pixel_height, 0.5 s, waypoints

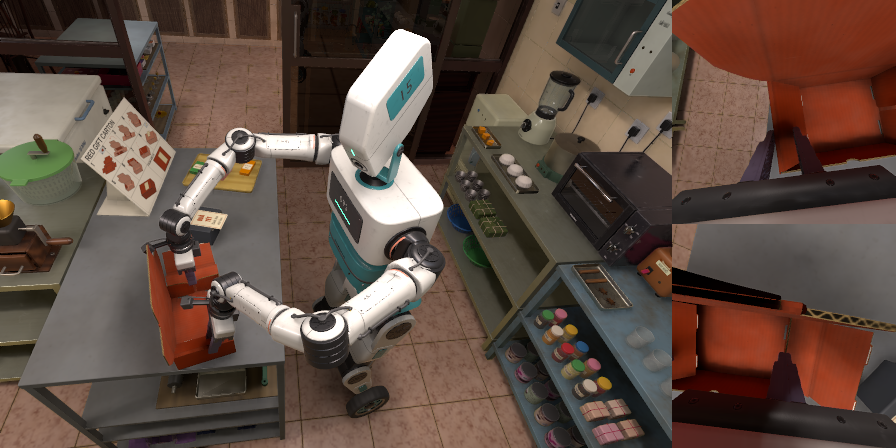R -360 1001 691, -1 100 -1, -37 0 93, 0. L -253 1002 490, -26 96 -6, -37 -4 93, 34. Base. Camera 1073, 7 71 70, 100 -9 0

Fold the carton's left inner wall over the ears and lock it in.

R191281059501500499501 L215350031497500498499
